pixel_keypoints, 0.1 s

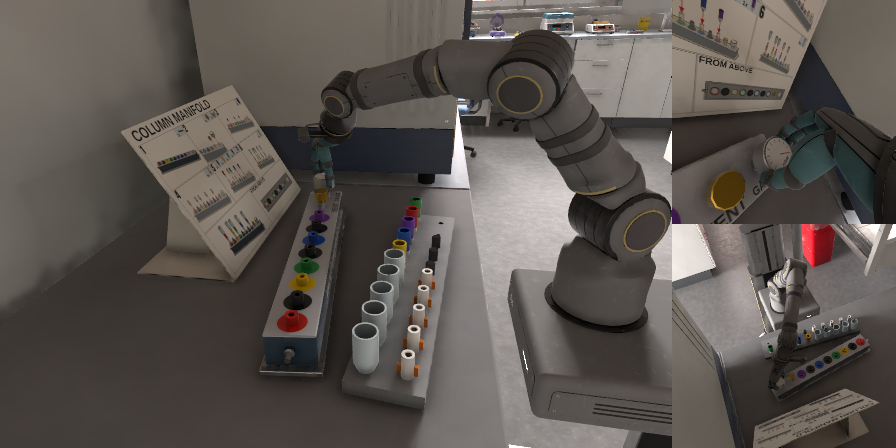R -26 -98 948, 4 90 44, -33 -41 85, 36, tips 11 9 104, 20 57 105, 5 57 106. Base. Camera 431, -4 -90 -44

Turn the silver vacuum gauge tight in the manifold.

R484346498489434505485425492t505520498i498490497m500491496 B500500500
